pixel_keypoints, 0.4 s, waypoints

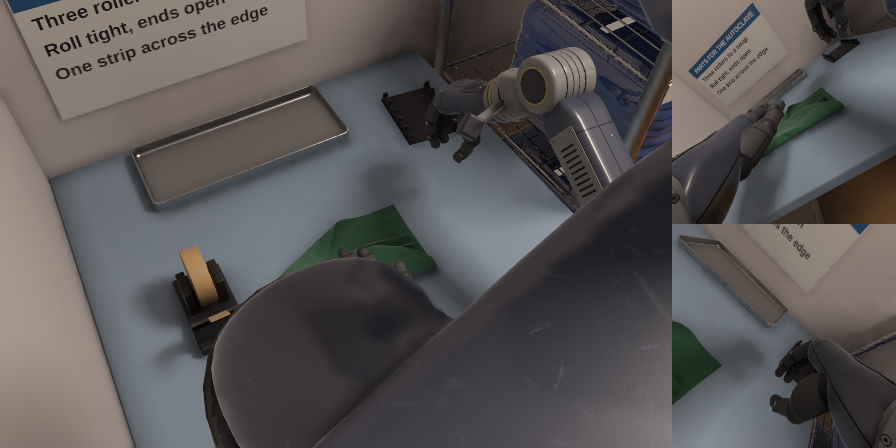R 167 -115 985, -2 57 82, -62 -65 44, 24, tips 15 27 124, 24 66 125, 6 66 125, -10 40 66, -22 39 59. L 62 134 870, -13 33 94, 42 87 -25, 30, tips 56 -103 74, 27 -144 97, 4 -153 102, -18 -145 97, -40 -121 87. Base. Camera 1643, -3 -62 -78

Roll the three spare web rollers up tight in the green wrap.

R626293500623397499600368501t500500499i500500500m500500500r500500500l501500500 L569665564553701561539655555t500499500i500500499m500501500r500500500l500499499 B500500500
